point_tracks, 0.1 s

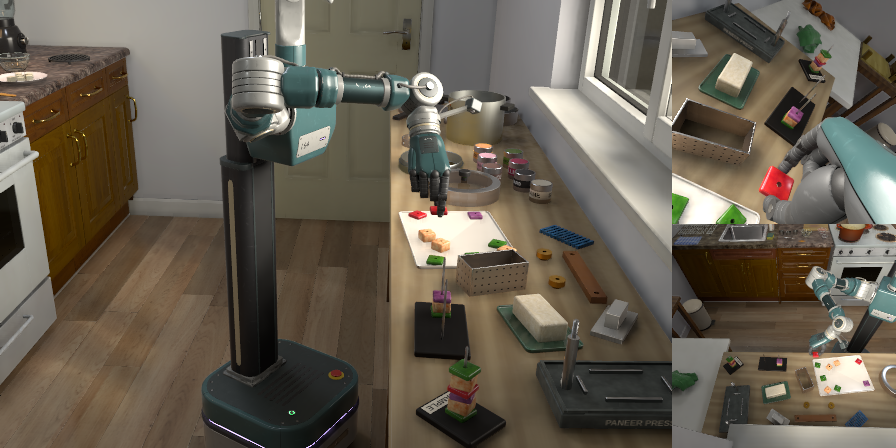R 199 -35 1400, 9 92 39, 1 39 -92, 15, tips 16 26 124, 15 68 126, 6 45 63, -10 43 56, -22 41 51. Base. Camera 1500, 1 -92 -38
0: (435.7, 145.5, 1.353)
1: (436.8, 201.5, 1.416)
2: (439.2, 208.1, 1.384)
3: (0.016, 0.026, 0.124)
4: (0.015, 0.068, 0.126)
5: (0.006, 0.045, 0.063)
6: (-0.010, 0.043, 0.056)
7: (-0.022, 0.041, 0.051)
base: (0.000, 0.000, 0.000)

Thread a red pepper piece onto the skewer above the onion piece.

0: (437.7, 149.1, 1.294)
1: (439.4, 209.1, 1.349)
2: (440.6, 213.2, 1.330)
3: (0.017, 0.037, 0.122)
4: (0.016, 0.056, 0.123)
5: (0.006, 0.045, 0.062)
7: (-0.021, 0.041, 0.052)
